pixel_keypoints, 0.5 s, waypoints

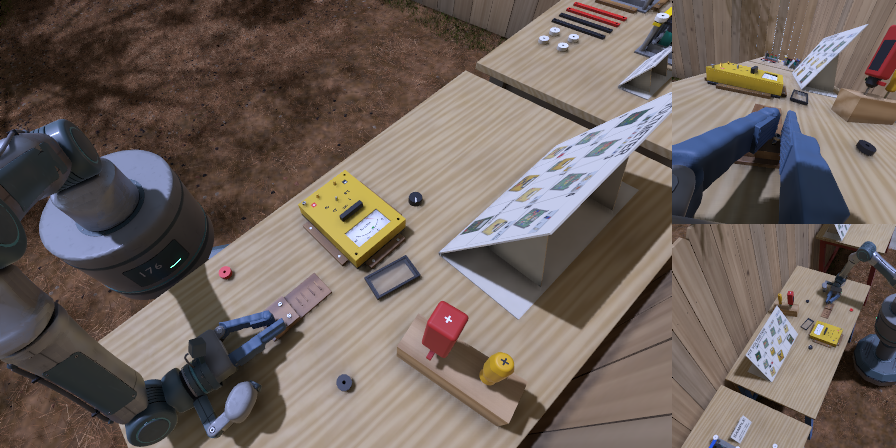R -111 188 678, 80 -50 33, 60 67 -45, 7. Base. Camera 697, -13 -53 -84

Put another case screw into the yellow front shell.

R382707497436641495442654499 B500500500
